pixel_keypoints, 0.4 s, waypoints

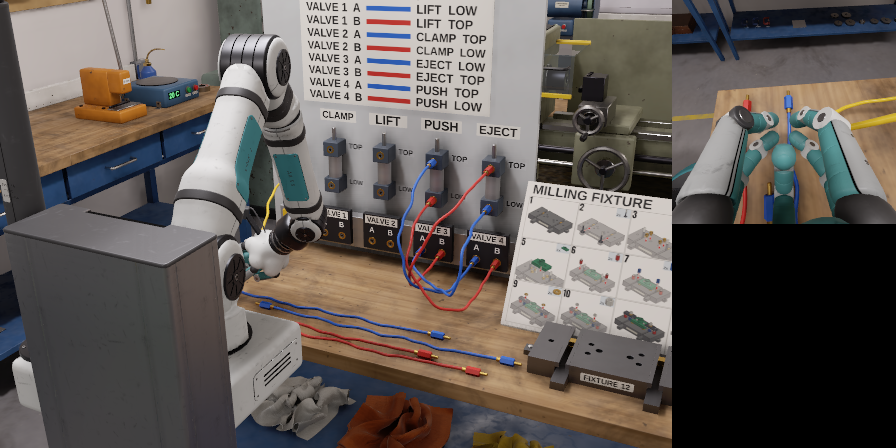R -211 109 1717, -62 46 64, 78 47 41, 24, tips 0 -24 147, 23 -7 147, 8 11 146, 12 -17 93, -14 -4 147. Base. Camera 799, -3 -93 -38

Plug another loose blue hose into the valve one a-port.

R437541505399570505415583505t500500499i500500500m500500500r500500501l499500499 B500500500
